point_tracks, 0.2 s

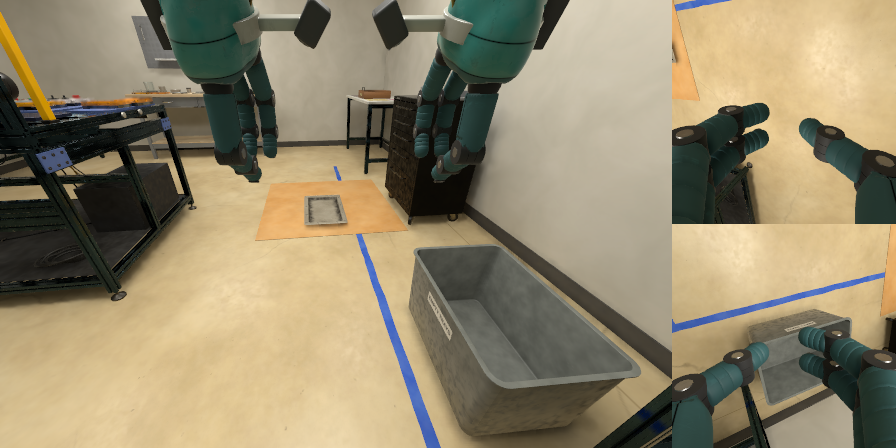R 111 -75 272, 1 61 79, 0 -79 61, 23, tips 0 -21 145, 12 19 146, -12 19 146. L -88 -74 270, 0 61 80, 0 80 -61, 23, tips 0 21 145, 12 -19 146, -12 -20 146. Base. Head 0 30. Camera 202, 0 -87 -50
0: (489.6, 15.6, 0.177)
1: (441.5, 167.8, 0.259)
2: (431.7, 143.2, 0.285)
3: (0.000, -0.021, 0.145)
4: (0.012, 0.019, 0.146)
5: (-0.012, 0.019, 0.146)
10: (211.1, 15.2, 0.175)
11: (250.5, 168.5, 0.257)
12: (258.3, 143.5, 0.283)
13: (0.000, 0.021, 0.145)
14: (0.012, -0.019, 0.146)
15: (-0.012, -0.020, 0.146)
base: (0.000, 0.000, 0.000)
head: (-0.001, 0.523)

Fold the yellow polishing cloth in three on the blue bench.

0: (491.6, 16.4, 0.177)
1: (442.8, 167.9, 0.260)
2: (433.0, 143.5, 0.286)
3: (0.000, -0.020, 0.145)
5: (-0.012, 0.020, 0.146)
10: (214.0, 15.5, 0.175)
11: (252.1, 168.5, 0.258)
12: (259.9, 143.5, 0.284)
base: (0.006, -0.009, -0.046)
